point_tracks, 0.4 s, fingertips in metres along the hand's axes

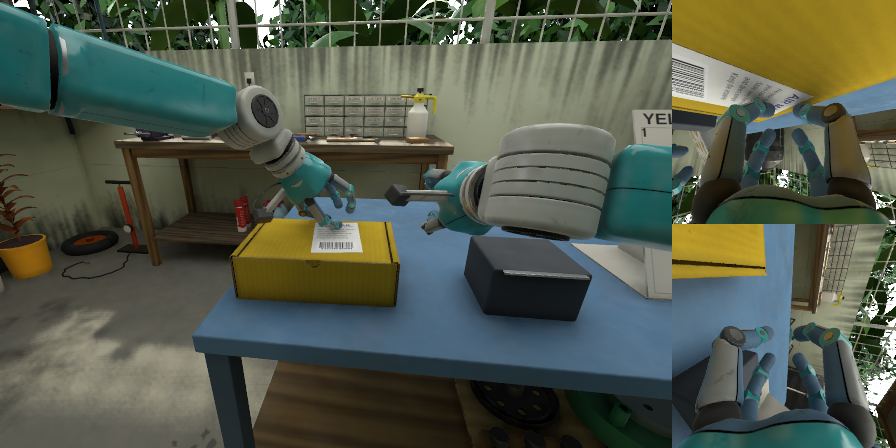R 159 -30 426, 5 -1 100, 72 -69 -5, 34, tips 0 -24 123, 23 0 123, 0 23 123, -24 0 123. L 1 -20 530, 55 55 63, -84 34 43, 32, tips 0 22 123, 23 0 124, 0 -23 123, -22 0 123. Base. Head 0 22. Camera 276, 0 -93 -38
0: (484.5, 194.9, 0.307)
1: (432.9, 215.0, 0.428)
2: (460.9, 188.6, 0.425)
3 thumb: (0.000, -0.024, 0.123)
4 index: (0.023, 0.000, 0.123)
5 middle: (0.000, 0.023, 0.123)
6 ring: (-0.024, 0.000, 0.123)
10: (292.5, 166.0, 0.455)
11: (323.7, 216.7, 0.541)
12: (348.2, 206.3, 0.519)
13 thumb: (0.000, 0.022, 0.123)
14 index: (0.023, 0.000, 0.124)
15 middle: (0.000, -0.023, 0.123)
16 ring: (-0.022, 0.000, 0.123)
base: (0.000, 0.000, 0.000)
head: (0.000, 0.386)

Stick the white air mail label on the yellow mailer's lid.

0: (483.5, 195.1, 0.308)
1: (432.4, 215.1, 0.429)
2: (460.2, 188.9, 0.426)
6 ring: (-0.023, 0.000, 0.123)
10: (291.5, 159.7, 0.447)
11: (320.6, 213.6, 0.535)
12: (351.1, 200.6, 0.508)
13 thumb: (0.000, 0.034, 0.127)
14 index: (0.023, 0.000, 0.123)
16 ring: (-0.023, 0.000, 0.123)
